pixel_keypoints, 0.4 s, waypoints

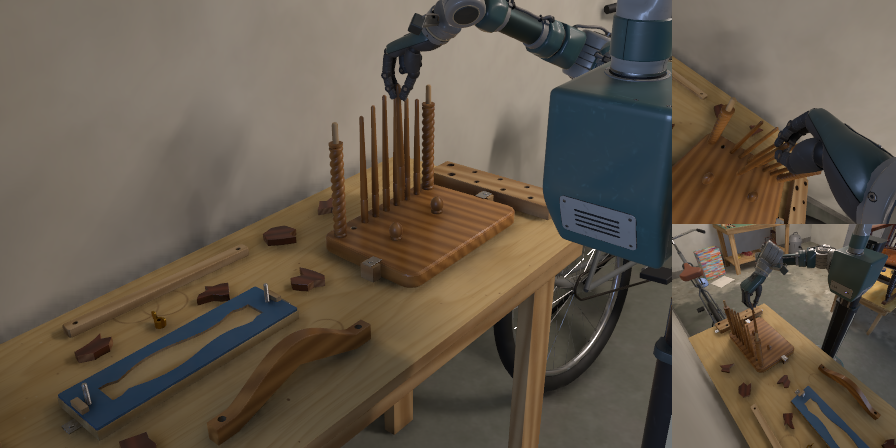R 124 -251 1444, -3 85 52, -73 -37 57, 0, tips 15 41 124, 24 58 125, 7 54 124, -9 41 59, -20 38 54. Base. Camera 1558, -5 -89 -46

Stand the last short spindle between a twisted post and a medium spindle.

R522227492524321491515317492t501508497i499494498m500498499r500499500l501500500 B500500500
